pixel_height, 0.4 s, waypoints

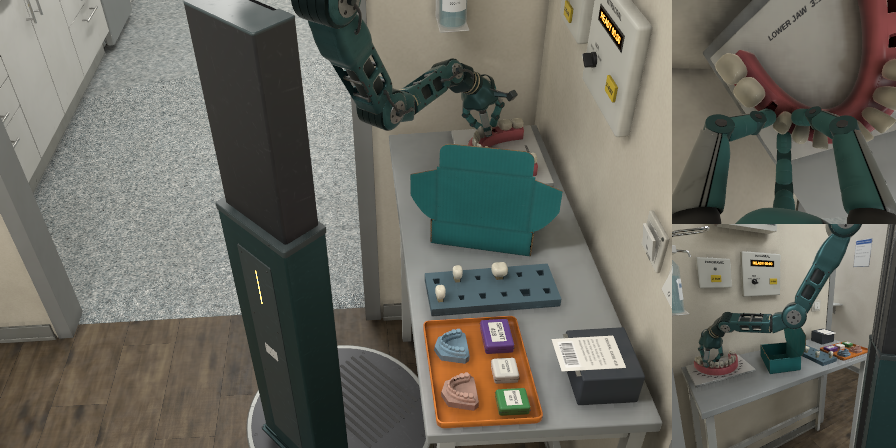R 329 1070 1674, 26 96 13, -84 29 -46, 22, tips 0 -20 151, 16 9 151, -17 10 151. Base. Camera 1135, -5 63 77, 100 7 0

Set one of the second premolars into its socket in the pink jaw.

R487117094500498500505t500498501i503502501m498501501 B501500500
